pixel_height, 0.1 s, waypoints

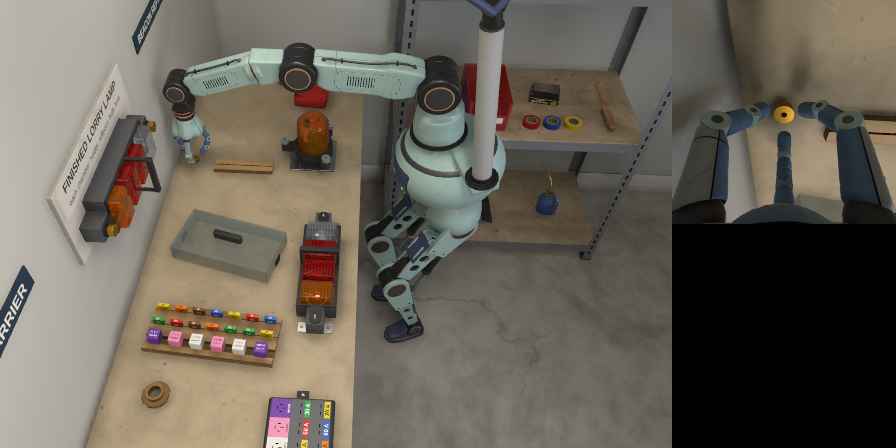R -435 1290 1406, 0 100 1, 87 1 -49, 38, tips 0 -27 147, 23 13 147, -23 14 147. Base. Camera 1323, 0 76 65, 100 0 0

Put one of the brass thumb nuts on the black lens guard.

R194155020500500501499t500499500i501501499m500501500 B500500500
